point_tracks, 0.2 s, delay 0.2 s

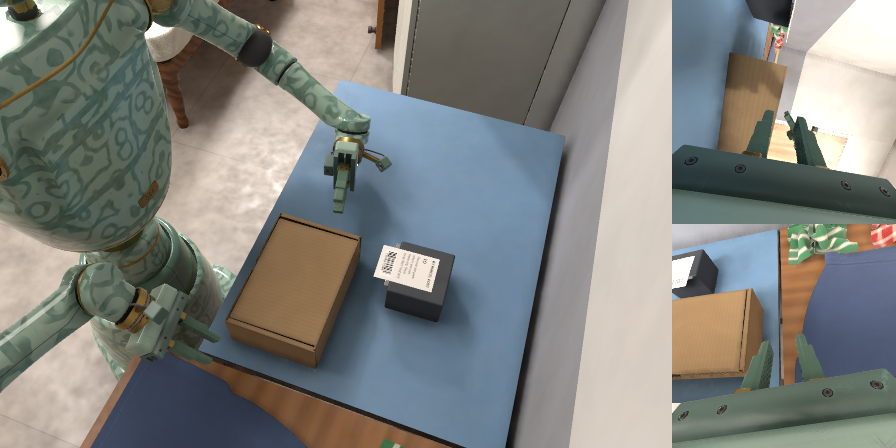R -214 206 971, 72 52 46, -22 80 -56, 30. L 6 -45 1205, -15 82 -55, 1 -55 -83, 27. Base. Camera 1063, 0 -56 -83
0: (143.7, 314.6, 0.916)
1: (211.5, 333.4, 0.985)
2: (201.3, 360.8, 0.957)
10: (346.2, 157.2, 1.271)
11: (338.1, 194.6, 1.185)
12: (337.8, 207.9, 1.224)
base: (0.000, 0.000, 0.000)

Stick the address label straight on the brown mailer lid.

0: (144.2, 314.9, 0.916)
1: (211.9, 333.7, 0.985)
2: (201.7, 361.1, 0.957)
10: (346.4, 157.4, 1.271)
11: (338.4, 194.7, 1.185)
12: (338.1, 208.1, 1.224)
base: (0.050, 0.041, -0.082)
